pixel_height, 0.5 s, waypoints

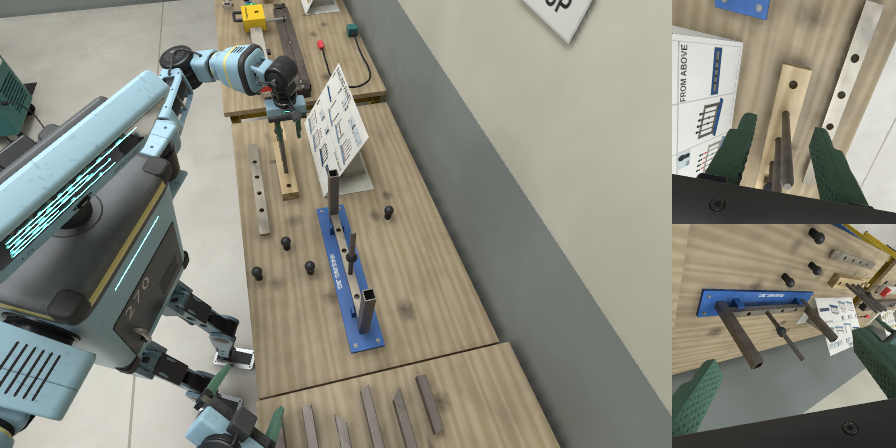R -146 707 130, 13 65 75, -76 -42 49, 110. L -141 796 887, 0 100 -1, -98 0 -22, 46. Base. Camera 1088, 0 82 57, 100 0 0

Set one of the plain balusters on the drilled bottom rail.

R250393381 L278121274500500500500 B500500500
